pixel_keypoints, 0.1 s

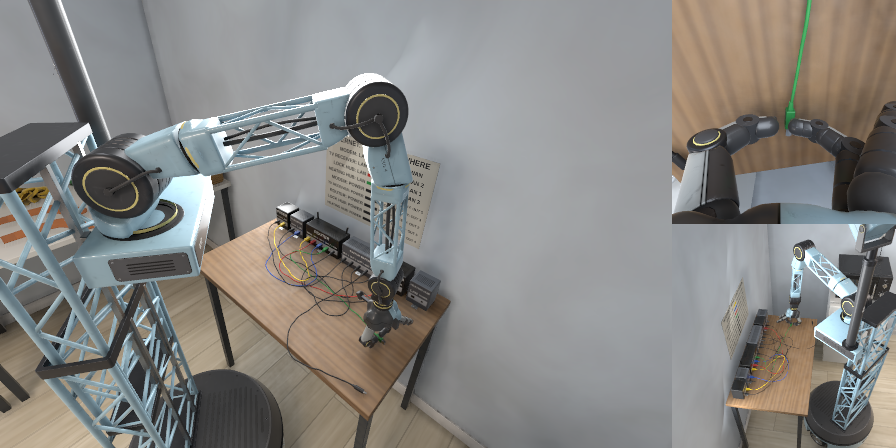R 141 379 1009, 1 81 59, 77 -38 51, 10, tips 0 -18 158, 30 124 157, 0 15 159, -30 125 157. Base. Camera 881, 5 -83 -55

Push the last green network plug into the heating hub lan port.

R545633503538673500546662506t500500500i500501499m500502501r500500500 B500500500
